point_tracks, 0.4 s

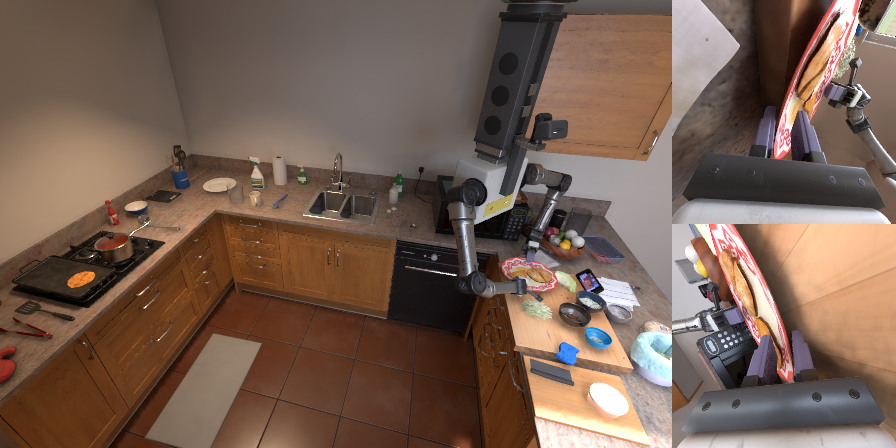R 971 320 1766, 56 11 82, -36 93 12, 22. L 1109 210 1942, -38 85 -36, -23 -46 -86, 22. Base. Camera 1280, 1 -84 -54
0: (518.2, 285.1, 1.667)
1: (522.5, 280.5, 1.764)
2: (519.1, 287.8, 1.769)
10: (531.7, 241.2, 1.985)
11: (529.1, 258.1, 1.924)
12: (527.1, 260.8, 1.960)
base: (0.000, 0.000, 0.000)

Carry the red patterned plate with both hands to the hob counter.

0: (518.2, 285.0, 1.670)
1: (521.6, 282.3, 1.767)
2: (520.0, 285.8, 1.769)
10: (531.7, 241.2, 1.984)
11: (528.6, 258.8, 1.933)
12: (527.6, 260.1, 1.950)
